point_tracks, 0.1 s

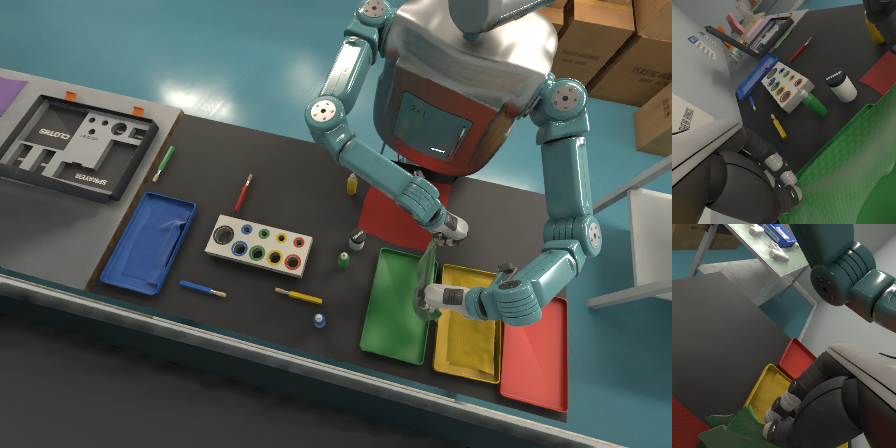R 269 37 884, 0 40 92, 96 25 -11, 0, tips 15 36 124, 21 46 124, 5 46 125. L 227 190 820, -1 44 90, 97 23 -10, 0, tips 18 -47 122, 21 -61 123, 4 -46 125. Base. Camera 1003, 2 -38 -92
0: (456.0, 218.0, 0.774)
1: (436.9, 236.4, 0.885)
2: (444.7, 238.4, 0.883)
3: (0.015, 0.036, 0.124)
4: (0.021, 0.046, 0.124)
5: (0.005, 0.046, 0.125)
10: (446.3, 289.8, 0.712)
11: (435.2, 304.5, 0.819)
12: (426.8, 302.3, 0.821)
13: (0.018, -0.047, 0.122)
14: (0.021, -0.061, 0.123)
15: (0.004, -0.046, 0.125)
base: (0.000, 0.000, 0.000)

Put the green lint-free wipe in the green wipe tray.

0: (460.1, 224.9, 0.768)
1: (440.6, 243.0, 0.879)
2: (448.5, 245.1, 0.876)
3: (0.017, 0.054, 0.118)
4: (0.020, 0.035, 0.119)
5: (0.005, 0.041, 0.122)
10: (450.7, 296.7, 0.708)
11: (439.2, 312.0, 0.813)
12: (430.7, 309.8, 0.815)
13: (0.017, -0.057, 0.117)
14: (0.021, -0.056, 0.122)
15: (0.004, -0.040, 0.122)
